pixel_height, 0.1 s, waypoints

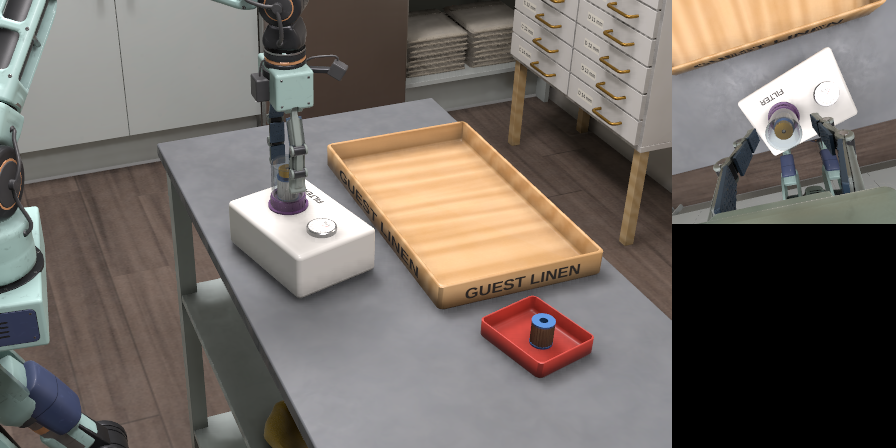R -76 821 1494, -1 100 0, 35 0 -94, 90. Base. Camera 974, 0 53 85, 100 0 0

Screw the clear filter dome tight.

R286149184500498500500 B500500500
